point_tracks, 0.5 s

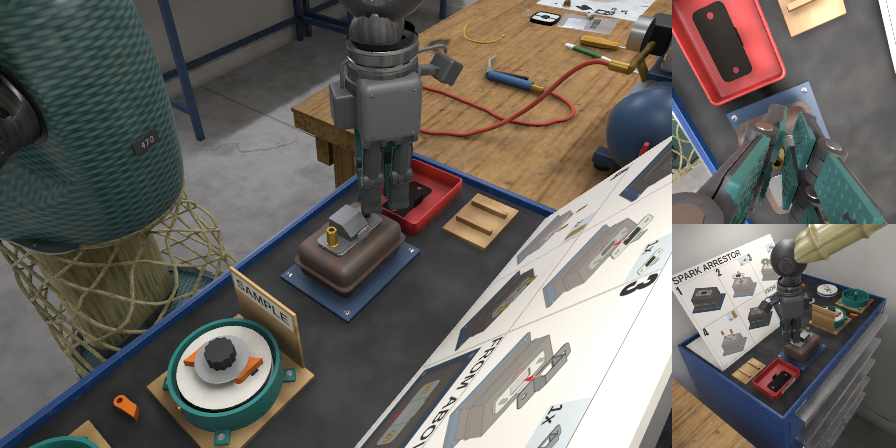R 52 -36 554, 6 74 67, 16 66 -74, 10. Camera 438, -5 -74 -67
0: (381.5, 90.8, 0.473)
1: (378.7, 182.2, 0.565)
2: (384.9, 198.5, 0.543)

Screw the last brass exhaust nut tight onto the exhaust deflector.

0: (369.9, 83.3, 0.486)
1: (353.9, 177.1, 0.575)
2: (390.1, 186.4, 0.558)
